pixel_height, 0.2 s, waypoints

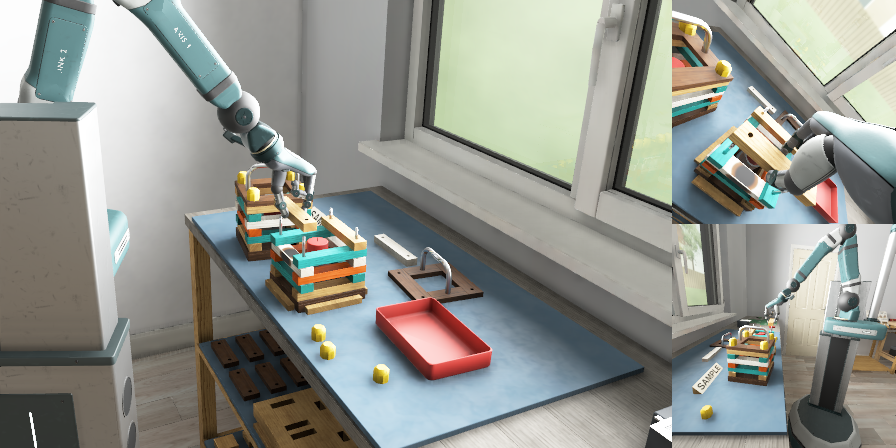R -65 510 1298, 2 100 -3, 90 0 44, 13, tips 15 27 124, 15 64 125, 7 45 62. Base. Camera 714, 1 38 92, 100 -3 0

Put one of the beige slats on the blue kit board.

R308217199500510500487t501515496i502486496m500500500 B500500500
